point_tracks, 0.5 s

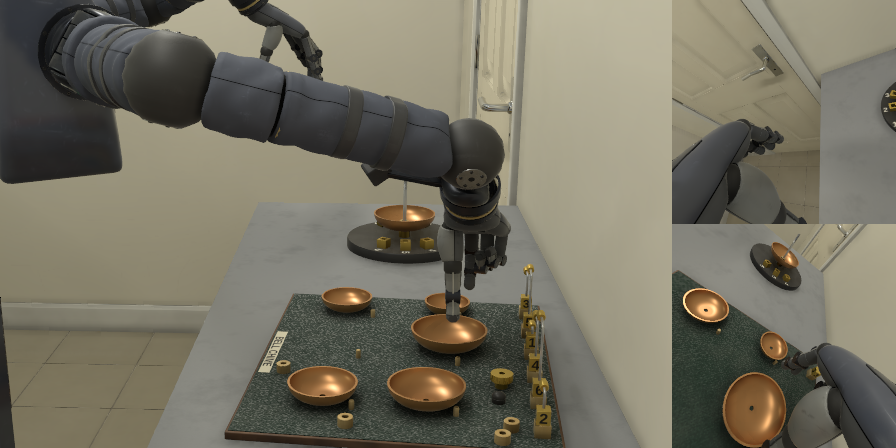R 146 84 1160, 0 96 28, 22 -28 93, 96, tips 15 -10 124, 24 101 126, 7 103 126, -10 40 66, -22 39 60. L -86 -260 1723, 0 96 28, -88 13 -45, 96, tips 15 12 123, 21 -106 124, 4 -106 125, -13 -107 122, -28 -104 102. Base. Camera 491, 0 -96 -29
0: (461.0, 196.4, 1.126)
1: (451.8, 310.9, 1.106)
2: (462.1, 277.3, 1.215)
3: (0.015, -0.010, 0.124)
4: (0.024, 0.101, 0.126)
5: (0.007, 0.103, 0.126)
6: (-0.010, 0.040, 0.066)
7: (-0.022, 0.039, 0.060)
10: (286.0, 7.8, 1.689)
11: (256.7, 78.9, 1.697)
12: (315.9, 74.8, 1.749)
13: (0.015, 0.012, 0.123)
14: (0.021, -0.106, 0.124)
15: (0.004, -0.106, 0.125)
16: (-0.013, -0.107, 0.122)
17: (-0.028, -0.104, 0.102)
base: (0.000, 0.000, 0.000)

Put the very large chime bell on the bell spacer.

0: (452.0, 228.8, 1.140)
1: (442.6, 342.3, 1.120)
2: (453.6, 306.6, 1.228)
3: (0.015, -0.009, 0.124)
4: (0.024, 0.102, 0.126)
6: (-0.010, 0.041, 0.065)
7: (-0.021, 0.039, 0.060)
